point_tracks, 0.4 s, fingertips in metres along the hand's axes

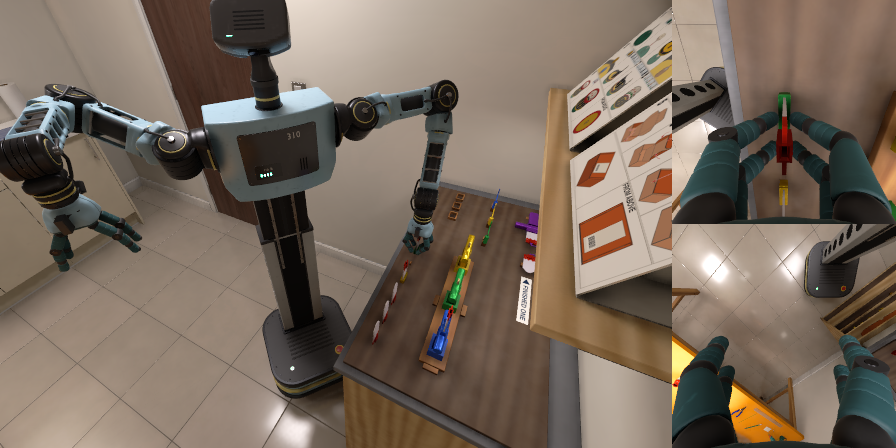R -497 56 652, 3 75 66, 93 -27 25, 112, tips 19 -66 131, 19 66 131, -19 66 131, -19 -66 131. L 294 85 1126, 3 75 66, 88 29 -38, 10, tips 19 13 131, 19 -13 131, -19 -12 131, -19 12 131. Base. Camera 1725, -3 -75 -66
0: (65.2, 204.7, 0.572)
1: (64.1, 258.7, 0.635)
2: (134.1, 240.6, 0.668)
3 thumb: (0.019, -0.066, 0.131)
4 index: (0.019, 0.066, 0.131)
5 middle: (-0.019, 0.066, 0.131)
6 ring: (-0.019, -0.066, 0.131)
10: (420.4, 221.5, 1.047)
11: (419.5, 247.6, 1.120)
12: (411.5, 244.9, 1.132)
13 thumb: (0.019, 0.013, 0.131)
14 index: (0.019, -0.013, 0.131)
15 middle: (-0.019, -0.012, 0.131)
16 ring: (-0.019, 0.012, 0.131)
base: (0.000, 0.000, 0.000)

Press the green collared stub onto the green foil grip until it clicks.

0: (65.2, 204.8, 0.572)
1: (64.3, 258.7, 0.635)
2: (134.2, 240.6, 0.668)
10: (420.5, 221.4, 1.046)
11: (418.3, 247.1, 1.121)
12: (412.8, 245.3, 1.129)
13 thumb: (0.019, 0.007, 0.131)
14 index: (0.019, -0.005, 0.131)
15 middle: (-0.019, -0.006, 0.131)
16 ring: (-0.019, 0.005, 0.131)
